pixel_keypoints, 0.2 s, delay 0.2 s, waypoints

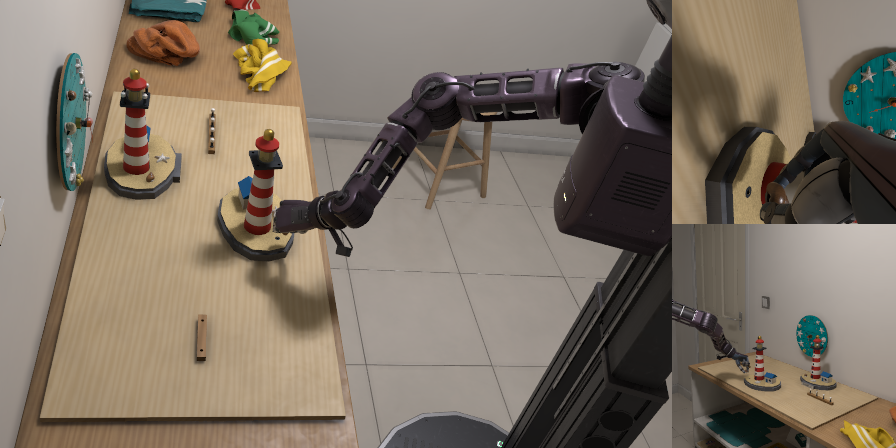R -105 12 1442, -24 19 95, -97 -2 -24, 6, tips 13 25 104, 13 50 105, 6 37 56, -8 35 50, -18 34 45. Base. Camera 1032, 17 -75 -64

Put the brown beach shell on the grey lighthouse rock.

R459491501453507500444507501t501506499i501495498m500500500r500499501l501500501 B499500500
